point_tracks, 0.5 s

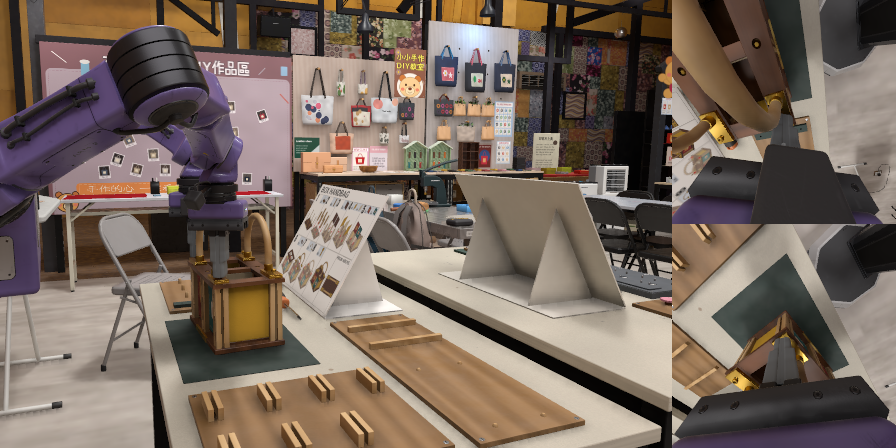R -205 81 988, 0 99 13, -100 0 4, 0. L -292 56 1167, 0 99 13, -100 -1 4, 0. Base. Camera 363, 0 -99 -14
0: (217.2, 201.2, 0.972)
1: (224.8, 268.9, 0.987)
2: (213.5, 268.8, 0.988)
10: (193.5, 192.4, 1.151)
11: (190.6, 249.7, 1.167)
12: (200.1, 249.8, 1.167)
base: (0.000, 0.000, 0.000)

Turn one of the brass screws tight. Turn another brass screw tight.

0: (217.5, 198.1, 0.972)
1: (223.3, 264.8, 0.997)
2: (214.9, 266.7, 0.980)
10: (194.2, 189.6, 1.153)
11: (191.7, 247.6, 1.159)
12: (199.2, 246.4, 1.176)
